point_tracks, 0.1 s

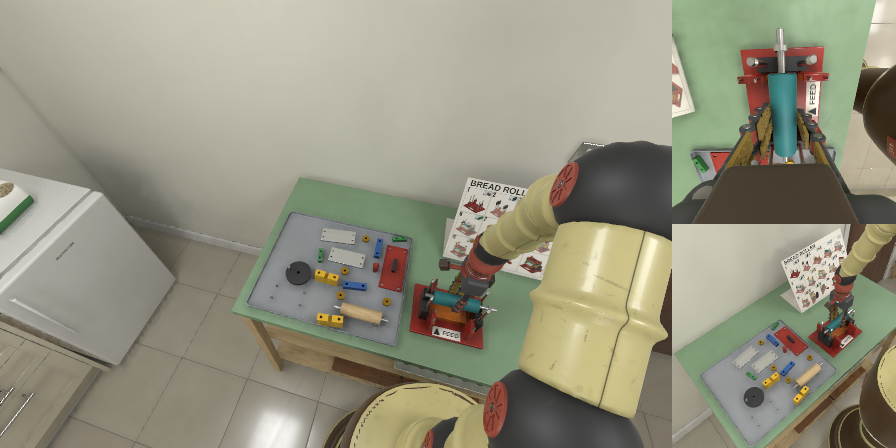R 358 225 914, 1 62 78, -24 76 -60, 38. Base. Camera 974, 0 -62 -79
0: (469.3, 279.8, 0.820)
1: (455.8, 290.3, 0.932)
2: (455.6, 308.2, 0.897)
base: (0.000, 0.000, 0.000)

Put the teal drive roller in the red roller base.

0: (467.2, 283.2, 0.833)
1: (454.1, 294.2, 0.942)
2: (453.8, 309.3, 0.912)
